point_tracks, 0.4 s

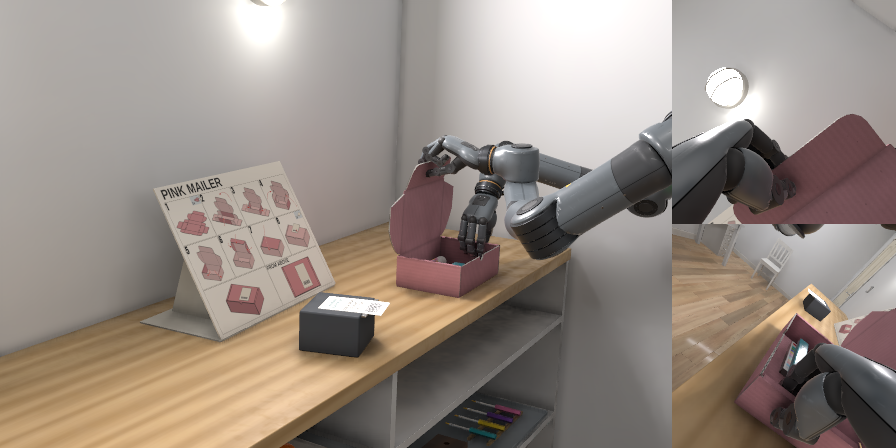R 340 64 2051, -7 98 16, -51 10 -85, 4, tips 17 35 123, 24 55 125, 6 56 124, -13 56 121. L 209 -122 1936, -69 51 52, 52 84 -14, 0, tips 16 -40 123, 24 -56 124, 6 -55 125, -14 -43 56. Base. Camera 1406, 2 -98 -22
0: (483.6, 200.1, 2.031)
1: (480.6, 249.5, 2.061)
2: (476.8, 250.8, 2.040)
3: (0.017, 0.035, 0.123)
4: (0.024, 0.055, 0.125)
5: (0.006, 0.056, 0.124)
6: (-0.013, 0.056, 0.121)
10: (469.7, 138.6, 1.873)
11: (430.8, 172.3, 1.934)
12: (426.1, 164.8, 1.937)
13: (0.016, -0.040, 0.123)
14: (0.024, -0.056, 0.124)
15: (0.006, -0.055, 0.125)
16: (-0.014, -0.043, 0.056)
base: (0.000, 0.000, 0.000)

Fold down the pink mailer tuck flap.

0: (483.3, 201.8, 2.033)
1: (480.2, 251.4, 2.060)
2: (477.0, 252.5, 2.043)
3: (0.020, 0.057, 0.115)
4: (0.023, 0.044, 0.120)
5: (0.006, 0.050, 0.122)
6: (-0.013, 0.053, 0.119)
10: (481.5, 165.8, 1.869)
11: (433.0, 180.4, 1.934)
12: (431.1, 171.7, 1.933)
13: (0.020, -0.061, 0.114)
14: (0.023, -0.045, 0.120)
15: (0.006, -0.042, 0.119)
16: (-0.013, -0.043, 0.056)
